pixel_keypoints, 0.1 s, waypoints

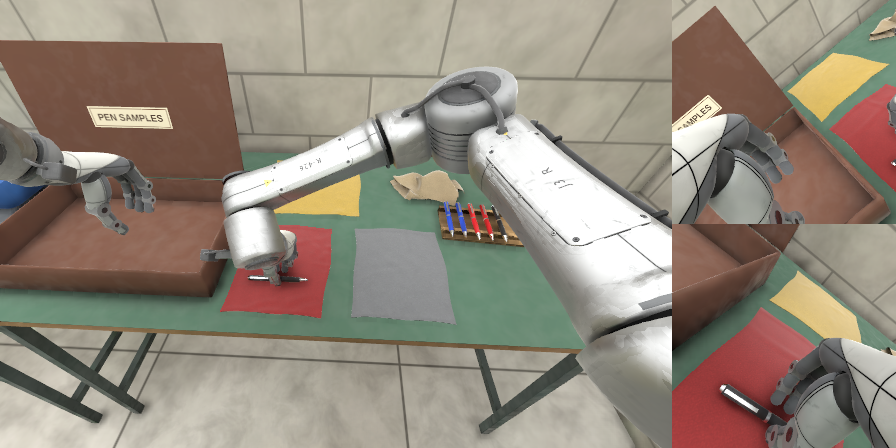R -126 109 653, 0 76 65, 7 -65 76, 20, tips 16 32 134, 26 69 136, 7 69 135, -11 43 71. L -348 -14 509, 0 73 69, -14 68 -72, 39, tips 14 -23 134, 25 -78 136, 6 -78 135, -11 -79 131. Base. Camera 1373, 0 -73 -69

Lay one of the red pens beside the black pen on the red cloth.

R433499473439571480443554473t500500500i500500500m500499500r500500500 L259394499285506496309468503t500501500i500500500m500500499r500499500 B500500500
